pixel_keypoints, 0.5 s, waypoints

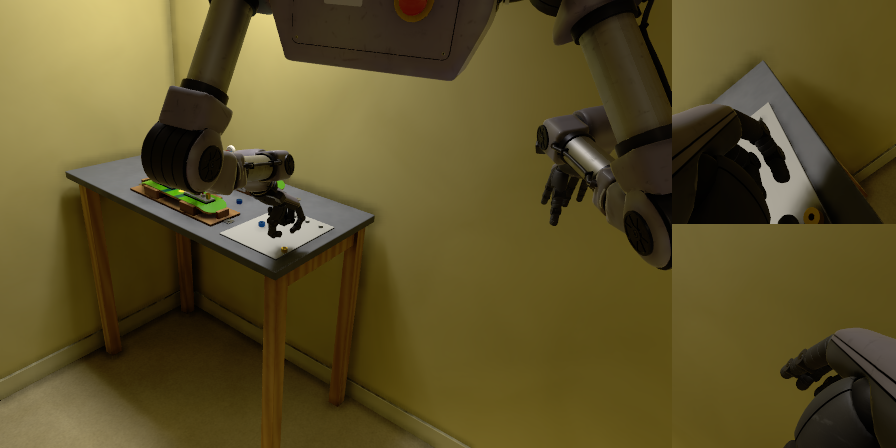R 453 -30 958, -8 90 43, 33 -38 86, 96, tips 15 -12 123, 26 105 124, 5 106 125, -16 106 122, -40 102 103. L -128 27 1135, -8 90 42, -60 30 -75, 14, tips 16 -26 108, 23 -67 110, 5 -43 74, -11 -40 66, -27 -38 59. Base. Camera 1348, 8 -90 -43

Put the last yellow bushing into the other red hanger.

Rt500500500 L449474517443541519451536513t500500500i500500500m500500500r500500500l500500499 B500500500
